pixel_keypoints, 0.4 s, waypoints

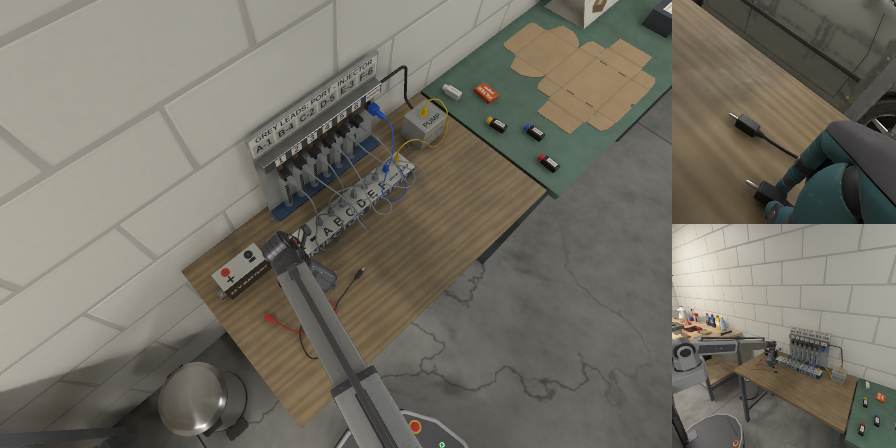R -24 163 1198, 12 28 95, 81 52 -26, 0, tips 16 40 122, 15 64 122, 6 35 83, -8 30 72, -17 30 63. Base. Camera 1949, -2 -43 -90

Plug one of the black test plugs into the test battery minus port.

R488572498486578499496582501t501516493i502486496m501499495r500498494l501500496 B500500500
